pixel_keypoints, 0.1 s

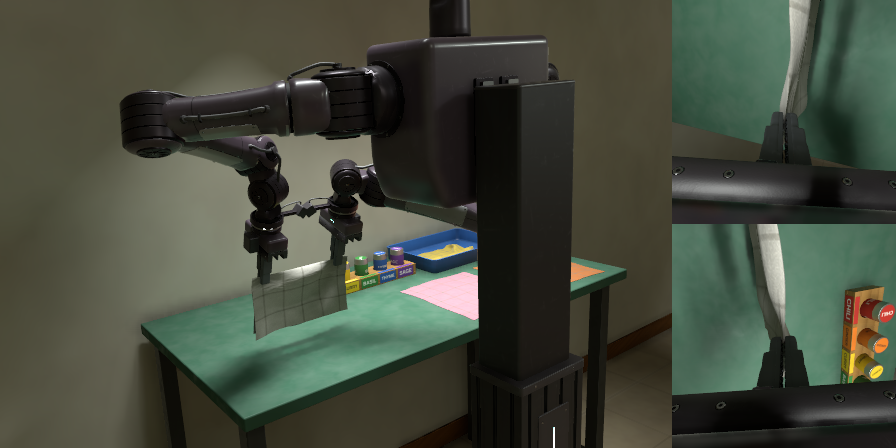R 1 82 1444, -10 88 46, -54 -43 72, 2. L -158 116 1343, -10 88 46, 55 43 -72, 2. Base. Camera 1412, -6 -97 -23

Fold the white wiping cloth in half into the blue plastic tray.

R505483500501553502498548498 L430506500429580502426575498 B503458499
